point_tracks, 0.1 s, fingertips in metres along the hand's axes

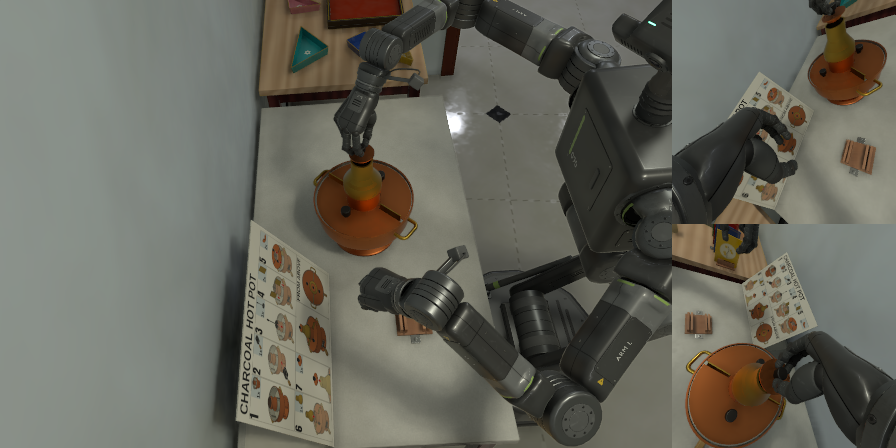R 58 -178 1175, 8 56 83, -61 68 -40, 13, tips 15 31 124, 24 60 125, 6 60 125, -10 43 56, -22 42 51. L 100 148 988, 11 49 86, 77 51 -39, 33, tips 15 -23 125, 23 -70 125, 6 -70 125, -10 -41 66, -21 -39 60. Base. Camera 1932, -6 -57 -82
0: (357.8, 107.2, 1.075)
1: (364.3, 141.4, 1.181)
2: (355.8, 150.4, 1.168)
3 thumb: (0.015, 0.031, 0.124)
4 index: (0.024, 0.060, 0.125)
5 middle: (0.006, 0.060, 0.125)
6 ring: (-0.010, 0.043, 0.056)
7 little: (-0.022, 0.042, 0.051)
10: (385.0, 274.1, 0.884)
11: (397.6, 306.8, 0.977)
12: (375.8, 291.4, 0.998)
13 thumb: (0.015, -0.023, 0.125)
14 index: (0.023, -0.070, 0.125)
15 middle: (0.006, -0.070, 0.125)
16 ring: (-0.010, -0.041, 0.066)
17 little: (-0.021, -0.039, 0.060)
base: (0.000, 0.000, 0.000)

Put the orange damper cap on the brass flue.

0: (357.1, 110.7, 1.081)
1: (362.6, 145.8, 1.185)
2: (357.5, 151.3, 1.177)
3 thumb: (0.016, 0.046, 0.119)
4 index: (0.023, 0.052, 0.123)
5 middle: (0.005, 0.053, 0.122)
7 little: (-0.021, 0.042, 0.051)
10: (385.0, 274.2, 0.884)
11: (397.7, 306.9, 0.977)
12: (375.8, 291.4, 0.998)
13 thumb: (0.015, -0.022, 0.125)
17 little: (-0.021, -0.039, 0.059)
